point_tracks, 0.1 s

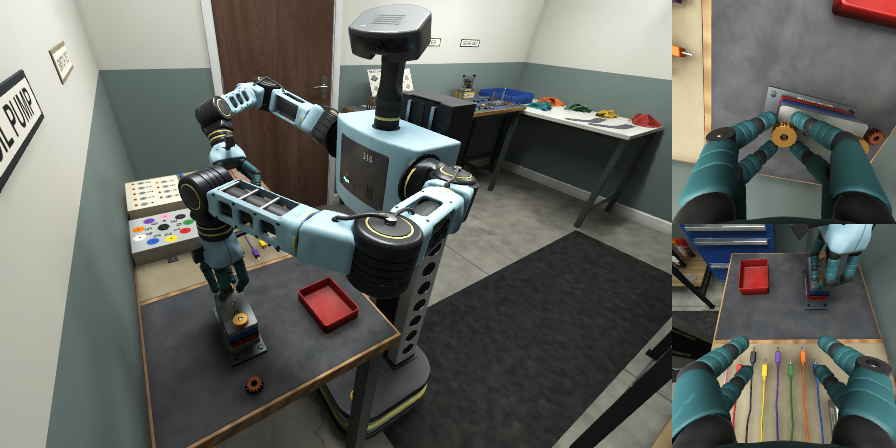R -240 -69 768, 31 95 -5, -85 25 -46, 71, tips 19 -44 130, 19 43 131, -19 43 131, -19 -44 131. L -222 128 629, -5 84 54, 70 41 -58, 13, tips 19 15 131, 19 -15 131, -19 -15 131, -19 15 131. Base. Camera 546, 5 -84 -54
0: (224.3, 149.9, 0.775)
1: (255.9, 191.5, 0.789)
2: (219.6, 199.1, 0.748)
3: (0.019, -0.044, 0.130)
4: (0.019, 0.043, 0.131)
5: (-0.019, 0.043, 0.131)
6: (-0.019, -0.044, 0.131)
10: (216.8, 238.0, 0.564)
11: (230.3, 290.3, 0.619)
12: (222.1, 281.7, 0.639)
13: (0.019, 0.015, 0.131)
14: (0.019, -0.015, 0.131)
15: (-0.019, -0.015, 0.131)
16: (-0.019, 0.015, 0.131)
base: (0.000, 0.000, 0.000)

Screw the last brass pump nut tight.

0: (224.4, 149.9, 0.775)
1: (255.9, 191.6, 0.789)
2: (219.7, 199.1, 0.748)
10: (217.0, 238.5, 0.564)
11: (229.4, 289.6, 0.622)
12: (223.2, 282.8, 0.637)
13: (0.019, 0.011, 0.131)
14: (0.019, -0.011, 0.131)
15: (-0.019, -0.010, 0.131)
16: (-0.019, 0.010, 0.131)
